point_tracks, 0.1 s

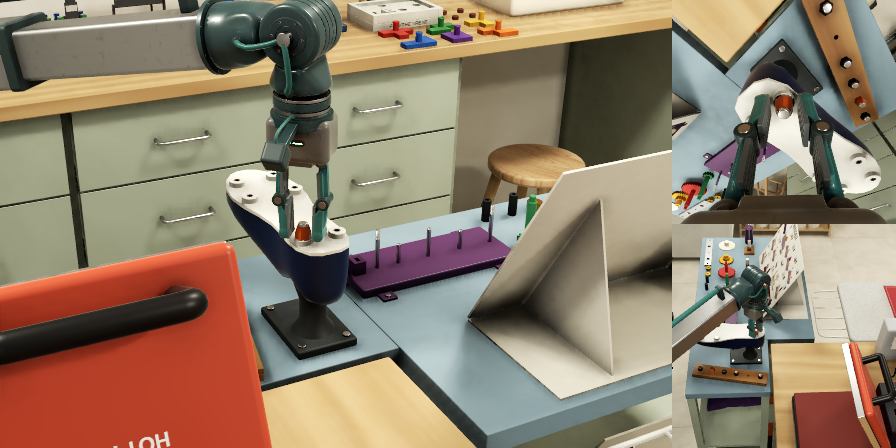R -38 0 1134, -1 90 44, -97 -11 20, 26. Base. Camera 667, 1 -90 -44
0: (301.1, 125.2, 1.081)
1: (321.1, 225.3, 1.129)
2: (282.9, 221.1, 1.138)
base: (0.000, 0.000, 0.000)

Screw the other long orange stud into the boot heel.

0: (301.2, 123.9, 1.081)
1: (321.2, 224.0, 1.129)
2: (282.8, 220.1, 1.138)
